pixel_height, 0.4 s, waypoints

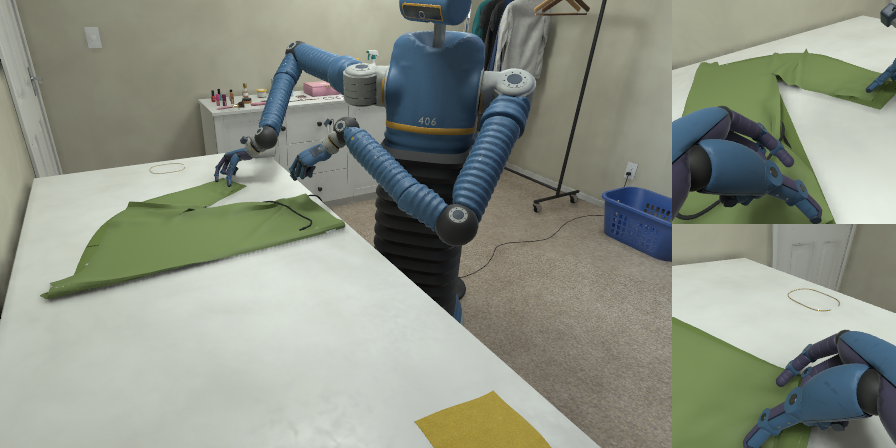R -427 663 1671, -38 79 -49, -79 0 61, 36, tips 16 5 144, 15 78 142, 6 34 80, -9 31 70. L -109 581 1519, -27 86 42, 84 0 54, 26, tips 16 -12 144, 15 -71 142, 6 -34 81, -9 -31 70. Camera 682, 0 45 89, 100 -1 0

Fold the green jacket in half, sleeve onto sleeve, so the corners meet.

R223180018500500500499t497498499i499500499m500500500r500500500 L302175102500500500501t499501499i500500500m500500500r500500500
